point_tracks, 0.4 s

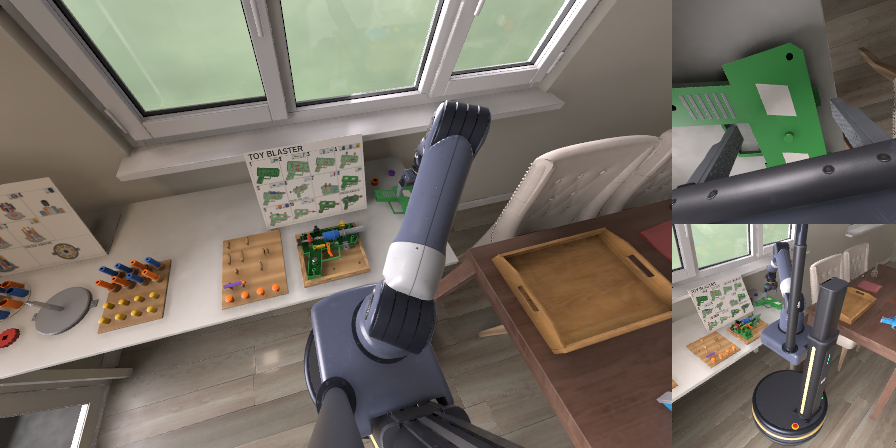R 315 -135 939, 0 52 85, 97 -21 12, 98. Base. Head -13 58. Camera 1519, 0 -53 -85
0: (419.1, 170.2, 0.837)
1: (396.9, 193.6, 0.932)
2: (423.0, 188.3, 0.947)
base: (0.000, 0.000, 0.000)
head: (-0.228, 1.012)

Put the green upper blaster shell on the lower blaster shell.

0: (419.2, 176.4, 0.838)
1: (397.1, 199.1, 0.933)
2: (423.2, 193.7, 0.948)
